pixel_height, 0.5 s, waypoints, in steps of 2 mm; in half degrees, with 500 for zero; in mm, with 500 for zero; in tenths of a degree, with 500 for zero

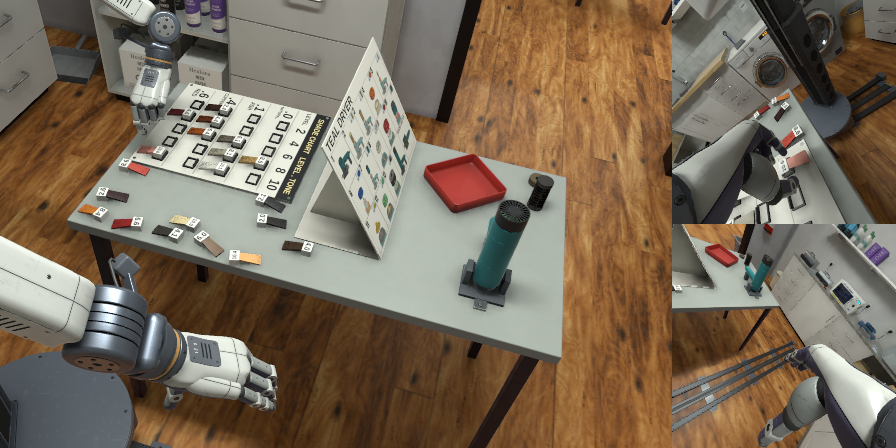R -81 740 398, 0 100 0, 96 0 27, 96, tips 15 -12 123, 21 106 124, 4 106 125, -13 107 122, -28 104 102. L -353 950 1190, 0 100 1, 23 -1 97, 20, tips 15 -22 124, 15 -71 125, 7 -44 73, -10 -41 63, -21 -39 58. Base. Camera 1827, 7 72 69, 100 -9 0

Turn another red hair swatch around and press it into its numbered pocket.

R218391543 L125145431499497500500t500500500i500500500m500500501r500501503l500500501
